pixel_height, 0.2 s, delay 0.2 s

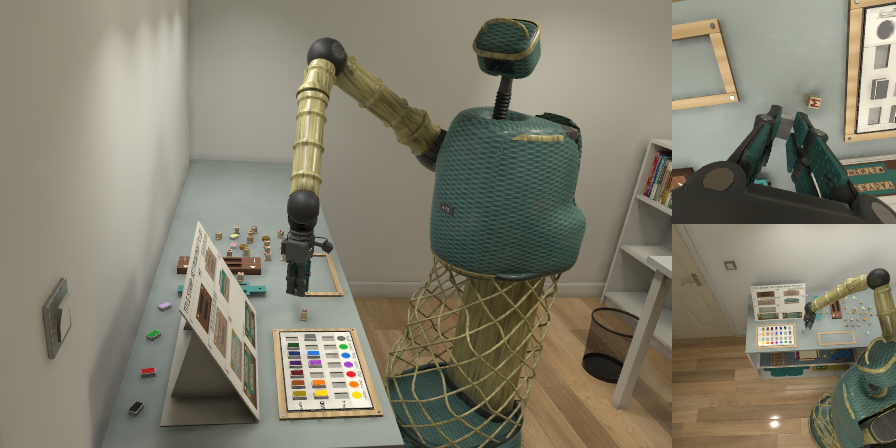R -40 726 1323, 0 100 0, -27 0 -96, 18. Base. Camera 799, 3 37 93, 100 -9 0

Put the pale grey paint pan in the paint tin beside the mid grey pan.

R313291100500477500482 B500500500
